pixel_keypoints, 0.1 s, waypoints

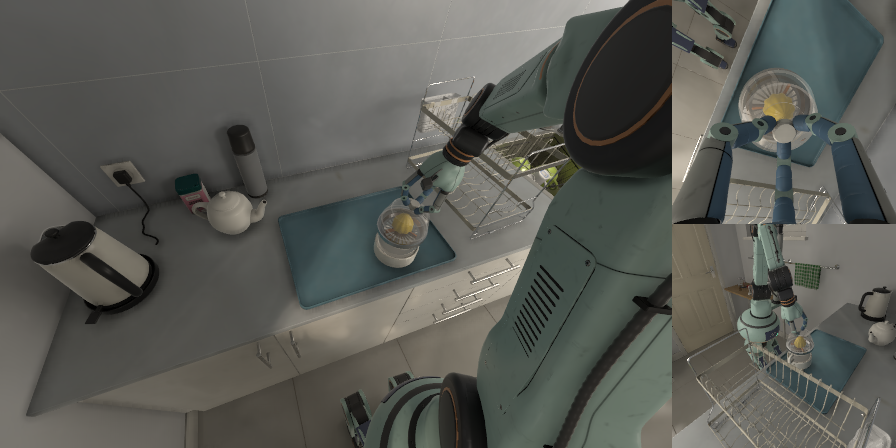R 201 -51 632, -30 59 75, -28 -81 52, 23, tips 0 -19 146, 17 10 147, -17 10 146. Base. Camera 675, 0 -63 -77

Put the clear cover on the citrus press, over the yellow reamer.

R607416504580475509576463497t500511495i486489493m511494495 B500500500
